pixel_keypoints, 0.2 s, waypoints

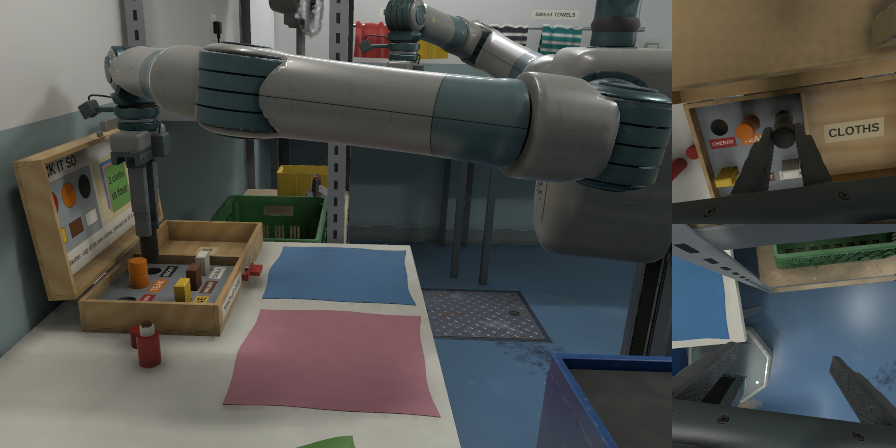R 143 -196 1285, -1 95 31, 28 -29 92, 128. L -322 3 977, -1 95 31, 3 -31 95, 28. Base. Camera 426, 1 -95 -31

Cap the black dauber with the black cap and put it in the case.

R565288500 L306412505317509501308519509 B500500500
